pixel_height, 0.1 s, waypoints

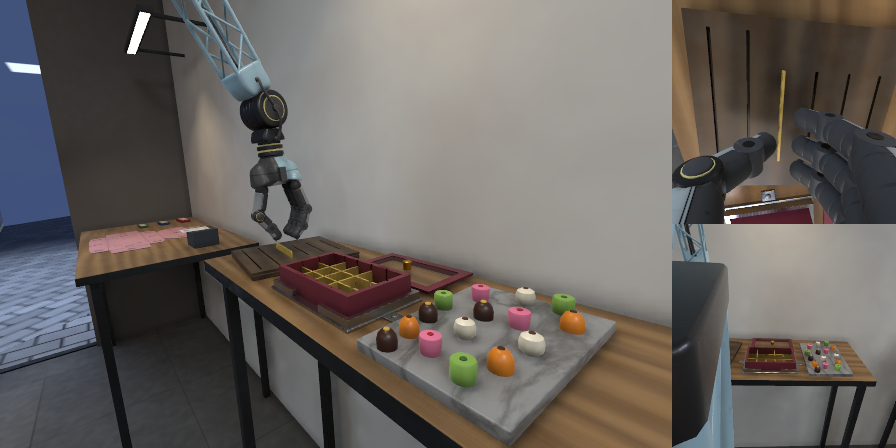R -136 153 793, 7 100 4, 87 -8 48, 15, tips 0 -20 176, 30 18 178, 0 18 178, -30 18 178. Camera 232, -1 18 98, 100 6 0

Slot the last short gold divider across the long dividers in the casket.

R281231072500501500501t500500500i500500500m500500500r500500500
